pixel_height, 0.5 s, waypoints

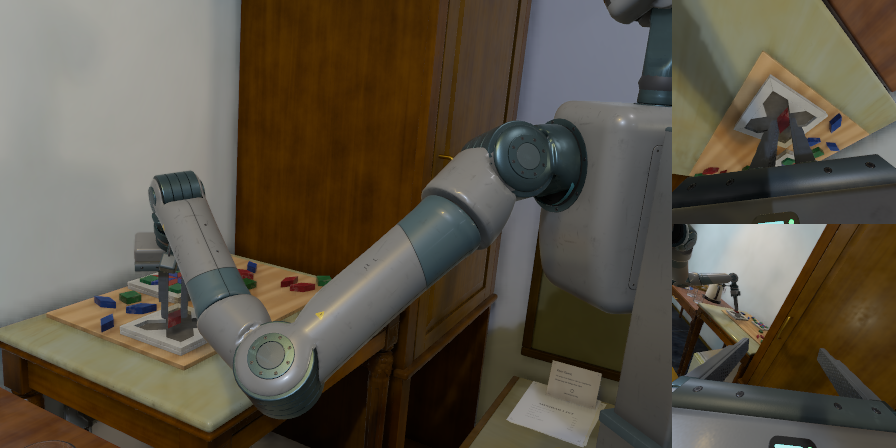R 615 205 1443, -100 7 4, 1 -37 93, 128. L -262 442 1078, -12 90 43, -97 0 -26, 22. Base. Camera 509, 2 24 97, 100 -6 0

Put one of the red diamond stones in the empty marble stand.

R599174304500500500500 L173317051500498500478 B500500500
